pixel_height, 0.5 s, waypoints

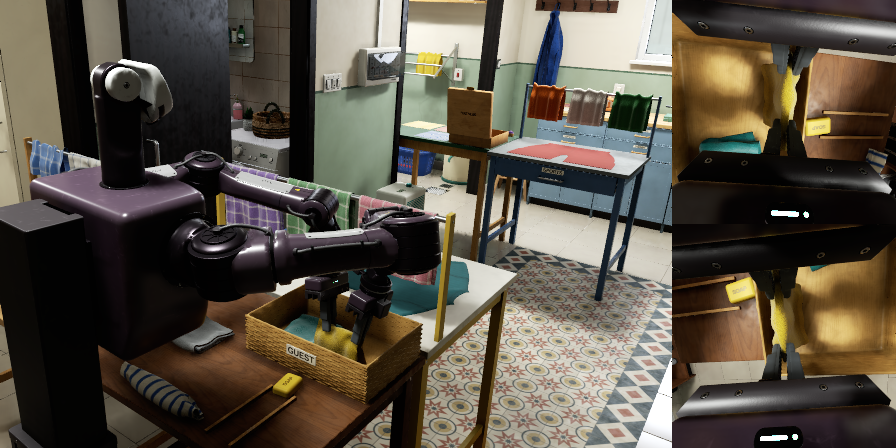R 72 704 1187, -23 97 1, 60 13 79, 7. L 5 704 1239, 7 97 -22, -60 -14 -79, 8. Base. Camera 839, 1 34 94, 100 -3 0

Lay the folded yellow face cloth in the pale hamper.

R358341120499500501498 L329329120499500501498 B500500500
